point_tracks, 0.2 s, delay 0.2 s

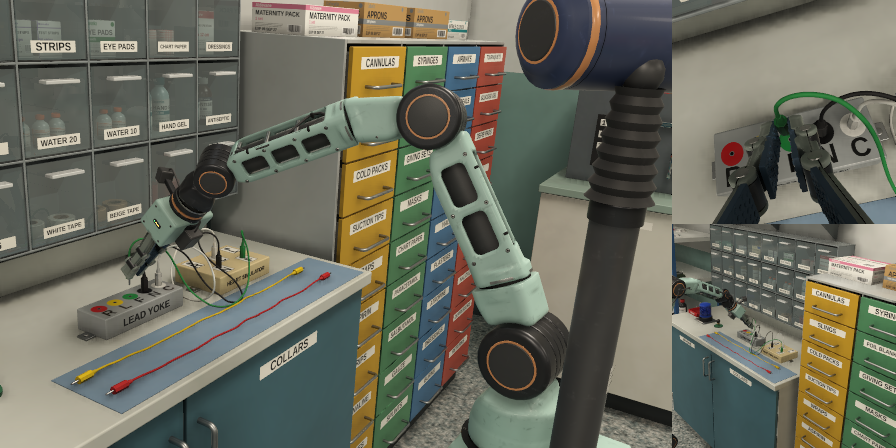R -363 77 1221, -62 58 53, 51 -22 83, 11. Base. Camera 1431, 6 -96 -29
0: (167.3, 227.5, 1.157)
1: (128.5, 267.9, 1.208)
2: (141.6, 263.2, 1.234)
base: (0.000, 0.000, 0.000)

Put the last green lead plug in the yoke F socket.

0: (167.6, 230.9, 1.159)
1: (131.3, 270.4, 1.214)
2: (139.7, 267.4, 1.231)
